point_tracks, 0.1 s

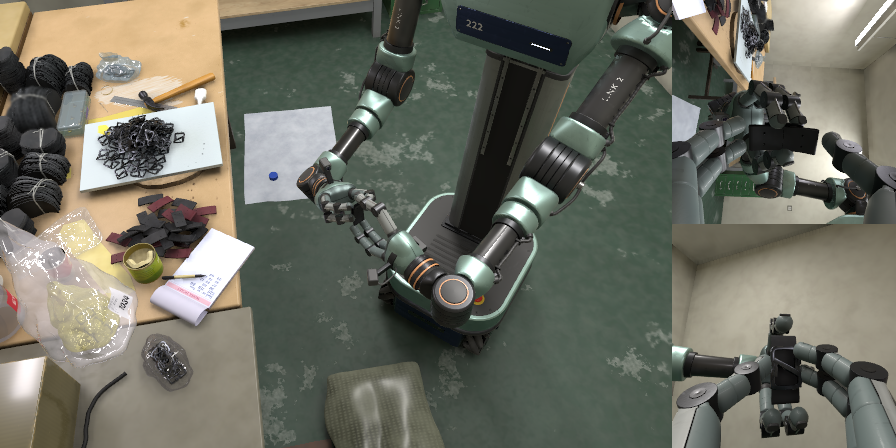R 39 -29 977, 36 26 -90, -90 34 -26, 18, tips 0 -18 144, 12 17 145, -12 18 146. L 47 -18 967, -61 -62 49, -3 -60 -80, 69, tips 0 43 145, 12 -42 146, -12 -42 146. Camera 985, -3 -60 -80
0: (333.3, 194.5, 1.084)
1: (364.8, 204.3, 0.981)
2: (346.8, 211.0, 0.972)
3: (0.000, -0.018, 0.144)
4: (0.012, 0.017, 0.145)
5: (-0.012, 0.018, 0.146)
10: (403.9, 255.2, 0.908)
11: (360.5, 198.1, 0.931)
12: (360.0, 227.6, 1.002)
13: (0.000, 0.043, 0.145)
14: (0.012, -0.042, 0.146)
15: (-0.012, -0.042, 0.146)

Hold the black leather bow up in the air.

0: (333.1, 194.4, 1.084)
1: (361.1, 205.6, 0.980)
2: (350.3, 209.6, 0.974)
3: (0.000, -0.003, 0.139)
4: (0.012, 0.006, 0.142)
5: (-0.012, 0.006, 0.142)
10: (403.8, 255.1, 0.908)
11: (360.4, 197.9, 0.931)
12: (360.0, 227.5, 1.002)
13: (0.000, 0.044, 0.145)
14: (0.012, -0.043, 0.146)
15: (-0.012, -0.043, 0.146)
